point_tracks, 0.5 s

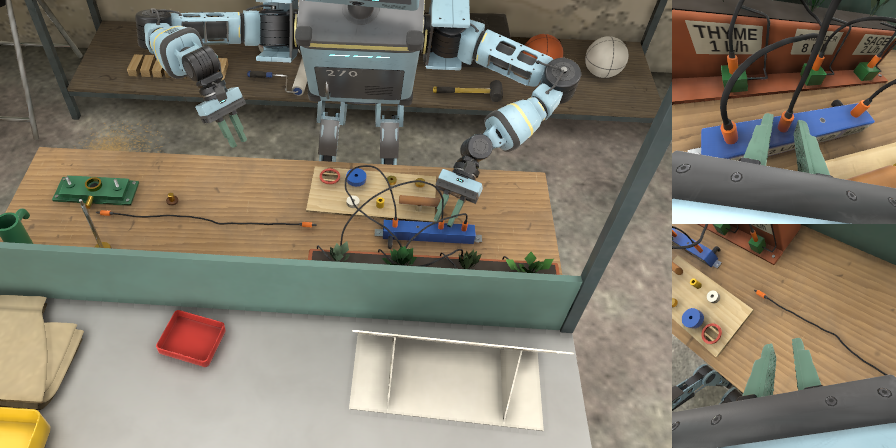R -252 -215 1723, 38 86 35, -76 51 -42, 21. L 282 -12 1753, -42 90 -11, -87 -37 32, 26. Base. Camera 1398, -1 -64 -77
0: (215.6, 95.6, 1.681)
1: (242.9, 135.2, 1.731)
2: (229.8, 142.5, 1.714)
10: (461.8, 177.5, 1.766)
11: (435.0, 215.2, 1.761)
12: (451.4, 221.8, 1.746)
base: (0.000, 0.000, 0.000)

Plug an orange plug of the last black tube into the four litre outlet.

0: (215.6, 95.6, 1.681)
1: (242.8, 135.1, 1.732)
2: (229.7, 142.4, 1.714)
10: (461.8, 173.9, 1.747)
11: (434.8, 212.2, 1.741)
12: (451.4, 218.8, 1.726)
